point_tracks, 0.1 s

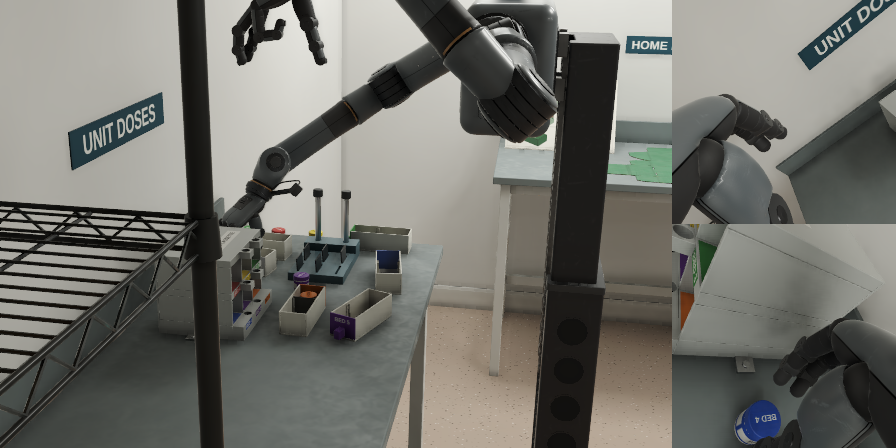R -211 71 2017, 0 95 32, -77 20 -60, 48, tips 17 14 124, 26 79 125, 6 79 125, -13 40 67. L -82 -256 1355, 0 95 31, 98 7 -20, 96, tips 17 13 122, 29 -106 123, 6 -107 125, -13 -40 67. Base. Camera 771, 0 -95 -31
0: (239.8, 203.6, 1.979)
1: (253.9, 251.1, 2.037)
2: (228.8, 257.7, 1.996)
3: (0.017, 0.014, 0.124)
4: (0.026, 0.079, 0.125)
5: (0.006, 0.079, 0.125)
6: (-0.013, 0.040, 0.067)
10: (279.4, -27.3, 1.318)
11: (318.0, 55.8, 1.344)
12: (244.2, 53.5, 1.367)
13: (0.017, 0.013, 0.122)
14: (0.029, -0.106, 0.123)
15: (0.006, -0.107, 0.125)
16: (-0.013, -0.040, 0.067)
base: (0.000, 0.000, 0.000)

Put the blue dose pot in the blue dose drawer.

0: (238.9, 208.5, 1.982)
1: (252.7, 255.8, 2.040)
2: (227.3, 262.2, 2.000)
4: (0.027, 0.079, 0.125)
6: (-0.013, 0.040, 0.066)
10: (279.8, -27.5, 1.318)
11: (318.4, 55.7, 1.344)
12: (244.6, 53.3, 1.367)
